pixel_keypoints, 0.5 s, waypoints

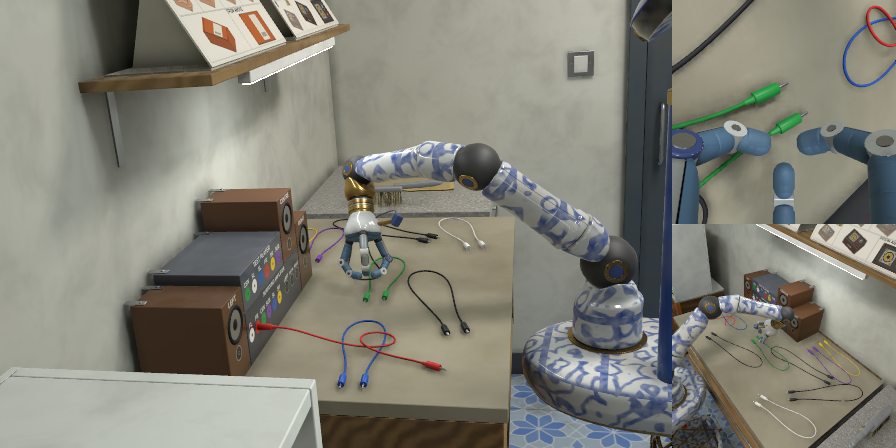R 68 119 1736, 6 96 -27, -89 -6 -45, 24, tips 0 -20 132, 18 10 133, -17 10 133. Base. Camera 687, -8 -95 -30

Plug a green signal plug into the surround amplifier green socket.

R525521494540600495520599493t500500500i500500500m499500500 B500500500
